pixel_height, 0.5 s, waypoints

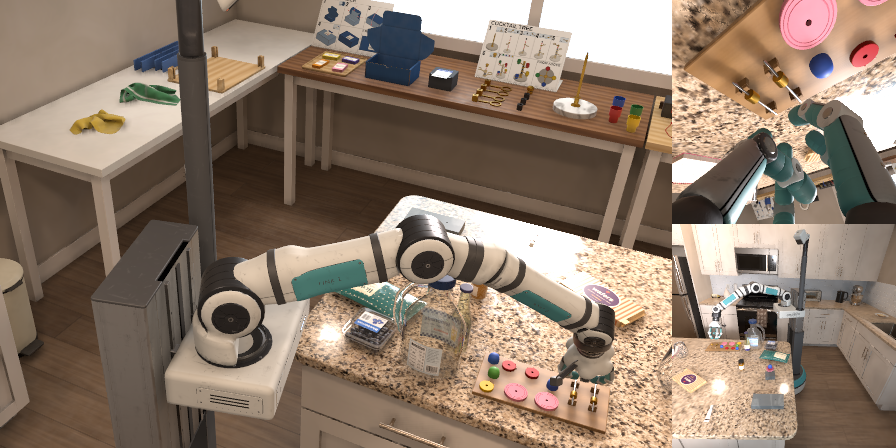R 607 1108 1195, 24 89 40, 28 -45 85, 40, tips 0 28 100, 20 -6 147, 18 25 147, -15 20 147, -20 -6 147. Base. Camera 1204, 2 52 85, 100 -4 0

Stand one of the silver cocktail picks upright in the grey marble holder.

R583374092500500500499t500500500i500500500m500500500r500500500l500500500 B500500500
